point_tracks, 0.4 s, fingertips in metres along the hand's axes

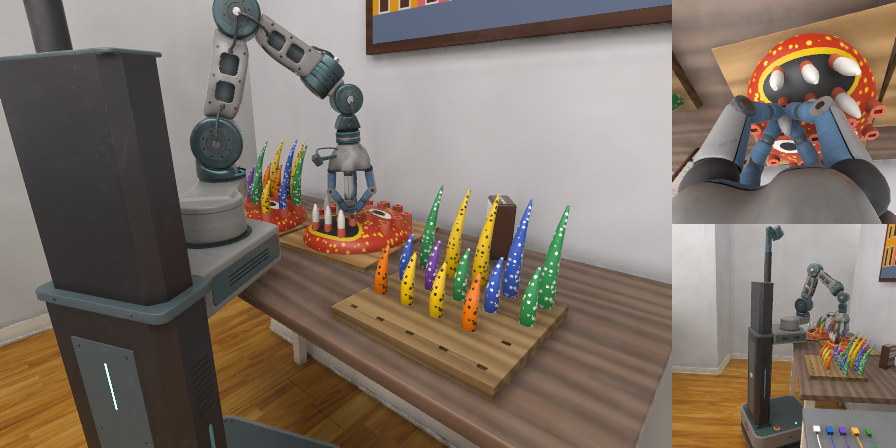R 41 -47 1031, 7 94 33, 13 -34 93, 11, tips 0 -14 155, 15 0 157, 0 16 156, -15 0 155. Base. Camera 1203, -3 -95 -32
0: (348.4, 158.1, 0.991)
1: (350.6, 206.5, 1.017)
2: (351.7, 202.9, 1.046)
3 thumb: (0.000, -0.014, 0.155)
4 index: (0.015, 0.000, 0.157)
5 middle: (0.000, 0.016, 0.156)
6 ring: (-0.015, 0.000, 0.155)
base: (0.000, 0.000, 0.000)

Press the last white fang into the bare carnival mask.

0: (349.3, 157.8, 0.990)
1: (351.0, 205.7, 1.020)
2: (351.7, 203.4, 1.039)
3 thumb: (0.000, 0.006, 0.143)
4 index: (-0.018, 0.000, 0.134)
5 middle: (0.000, -0.014, 0.135)
6 ring: (0.014, 0.000, 0.135)
base: (0.000, 0.000, -0.001)
